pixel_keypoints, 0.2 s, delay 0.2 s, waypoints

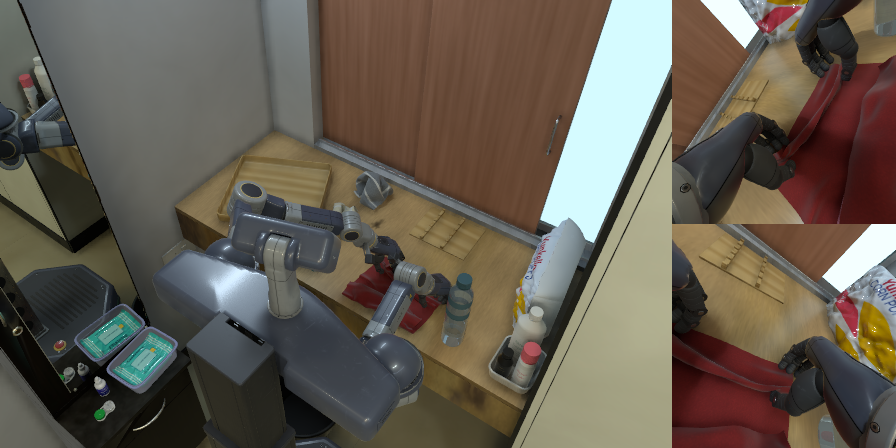R 280 223 1763, 1 70 72, 82 -42 40, 36, tips 15 21 124, 21 71 125, 4 73 125, -13 72 122, -28 74 109. L 157 140 1848, 1 70 71, -97 19 -17, 27, tips 16 -31 122, 21 -73 125, 4 -73 124, -12 -71 122, -28 -73 109. Base. Camera 2235, -1 -70 -72

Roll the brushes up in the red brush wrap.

R598574501588617503597608499t501515497i500491499m500497499r500492500l500493500 L551527501543568501554565500t500498500i500503500m500501501r500504500l500504500 B500500501
